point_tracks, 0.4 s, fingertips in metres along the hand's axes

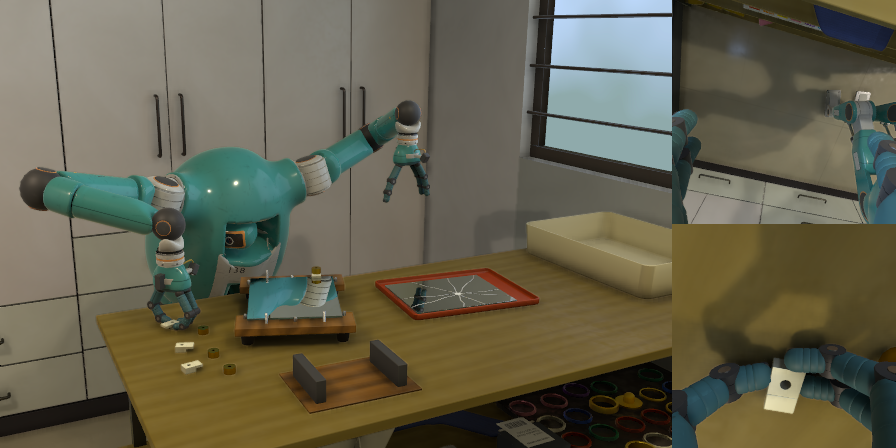R -358 228 1647, 0 97 25, 88 12 -45, 12, tips 0 -17 129, 12 9 128, -12 17 131. L 204 -88 2170, 0 97 26, -79 16 -59, 126, tips 0 75 145, 12 -74 147, -12 -74 147. Base. Camera 640, 0 -97 -26
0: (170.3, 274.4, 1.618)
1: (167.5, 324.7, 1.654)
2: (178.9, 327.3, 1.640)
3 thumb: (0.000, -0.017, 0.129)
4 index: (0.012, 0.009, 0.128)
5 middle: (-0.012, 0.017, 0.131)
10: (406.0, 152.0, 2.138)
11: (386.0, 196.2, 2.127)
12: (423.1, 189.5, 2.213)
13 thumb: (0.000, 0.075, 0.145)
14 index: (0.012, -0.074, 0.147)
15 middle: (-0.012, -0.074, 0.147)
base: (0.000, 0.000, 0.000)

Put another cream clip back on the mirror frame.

0: (169.2, 263.6, 1.611)
1: (168.9, 314.8, 1.645)
2: (176.1, 316.3, 1.637)
3 thumb: (0.000, -0.015, 0.128)
4 index: (0.012, 0.014, 0.131)
5 middle: (-0.012, 0.011, 0.129)
10: (405.9, 152.0, 2.138)
11: (385.9, 196.2, 2.126)
12: (423.0, 189.5, 2.212)
